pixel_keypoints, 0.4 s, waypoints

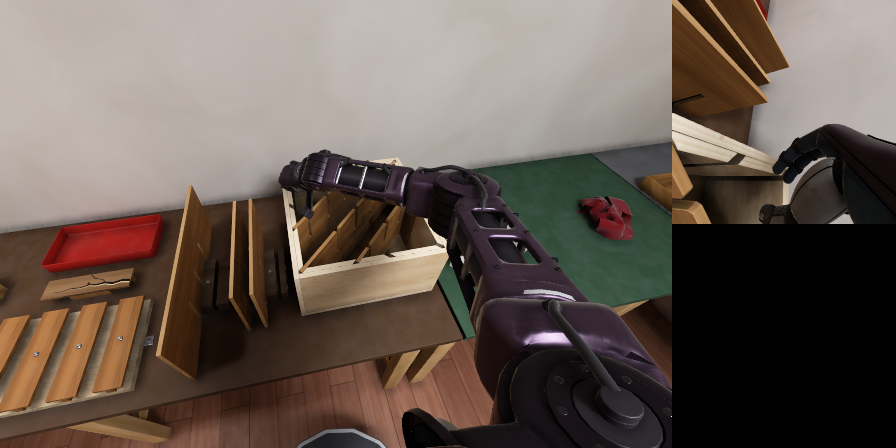R -95 -89 748, 16 18 97, -91 -35 22, 28, tips 12 19 104, 20 60 106, 5 60 105, -8 34 55, -18 33 50. Base. Head -24 49. Camera 744, 0 -66 -76

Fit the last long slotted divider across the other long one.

R447423500470451501455443499t500500500i500500500m500500500r500499500l500500500 B494429625 E500500
